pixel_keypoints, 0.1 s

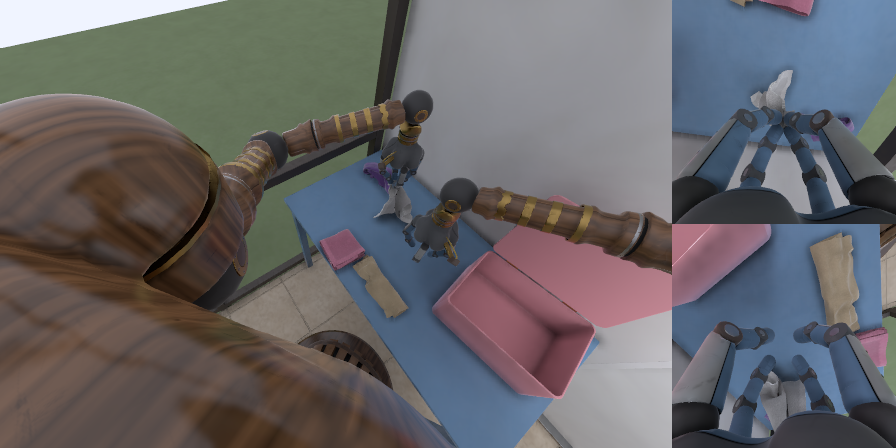R 286 81 801, 0 52 85, -82 -49 30, 44, tips 0 -32 179, 32 0 179, 0 31 179, -32 0 178. L 216 -161 876, 1 52 85, -100 -1 1, 7, tips 0 14 179, 17 0 180, 1 -13 179, -15 -1 180. Base. Head 35 58. Camera 1684, 0 -53 -85

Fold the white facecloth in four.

R597508500594543498575526502t500500500i500500500m500500500r500500500 L565391469555431472559430474t500491495i484500491m499513493r515501492 B500500500 E499500
